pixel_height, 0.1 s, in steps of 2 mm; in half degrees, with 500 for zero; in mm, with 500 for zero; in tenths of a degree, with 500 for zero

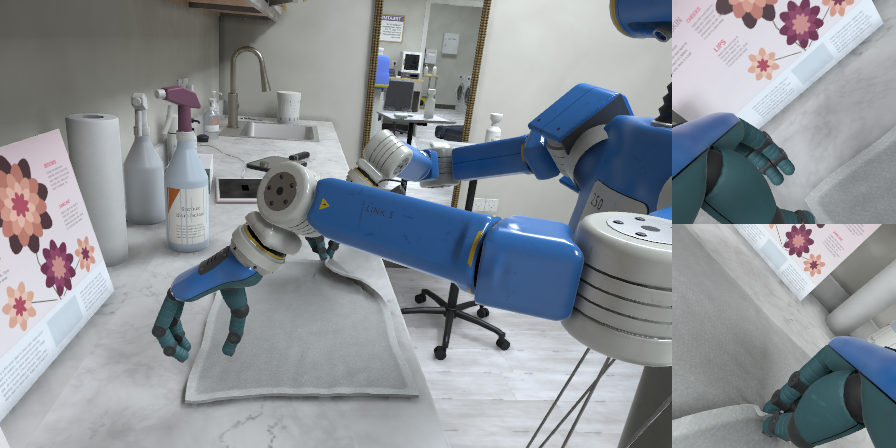R 5 381 889, -2 100 0, -98 -2 -18, 0, tips 14 38 125, 22 50 126, 3 49 126. L -133 360 524, 0 100 0, 99 0 11, 38, tips 15 -20 124, 21 -73 125, 4 -73 125. Base. Camera 1349, 3 34 94, 100 -8 0

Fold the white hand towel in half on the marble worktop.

R324248487t506537480i496475487m502486491 L205345495t501500500i500500500m500500501 B500500500
